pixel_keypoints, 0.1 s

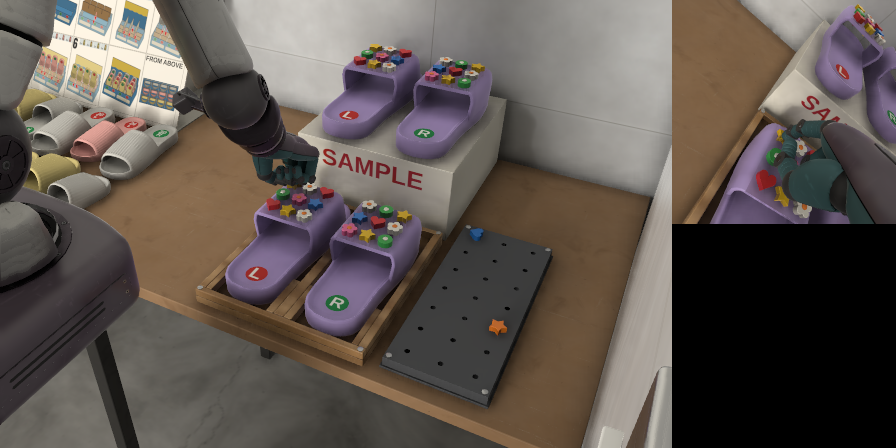R -84 -37 1005, -2 83 56, 46 -48 74, 0, tips 32 78 94, 29 110 121, 6 40 64, -10 38 58, -22 38 54. Base. Camera 656, 0 -80 -59

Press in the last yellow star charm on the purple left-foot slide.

R438369501437483501444472501t500500500i500499500m500500500r500500500l500500500 B500500500
